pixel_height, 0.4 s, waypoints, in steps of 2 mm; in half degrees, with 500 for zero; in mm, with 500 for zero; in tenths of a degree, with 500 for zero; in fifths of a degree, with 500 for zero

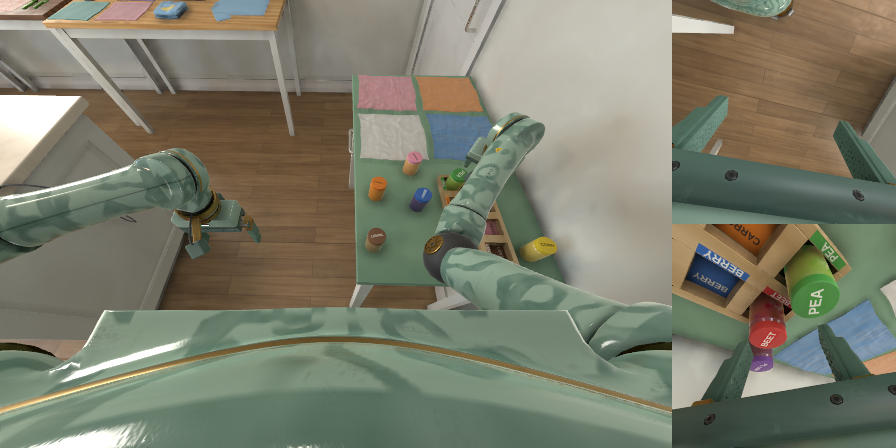R 422 500 446, 30 88 37, -79 1 62, 68. L -242 470 215, 0 100 0, -100 0 -1, 110. Base. Head 0 62. Camera 1434, 0 88 47, 100 0 0

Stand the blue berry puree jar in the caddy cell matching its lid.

R429187458487484509500 L230237482
